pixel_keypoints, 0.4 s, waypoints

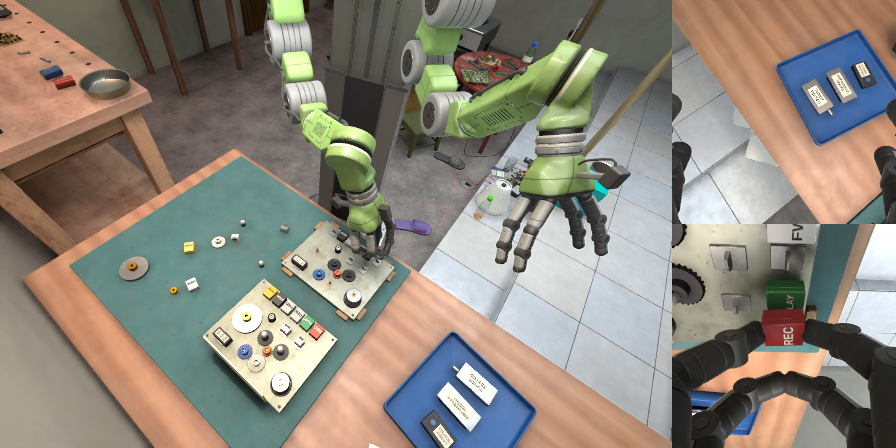R 96 58 722, 28 74 61, 56 -64 53, 19, tips 18 -17 146, 18 18 146, -18 5 141, -18 -5 141. L 336 43 499, 9 96 25, -97 14 -20, 126, tips 18 74 147, 18 -74 147, -18 -74 147, -18 74 147. Base. Camera 1518, 8 -60 -80

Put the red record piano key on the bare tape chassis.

R537487507545554508551543496t500526486i500462479m500477486r500523486 L718425500 B500500500
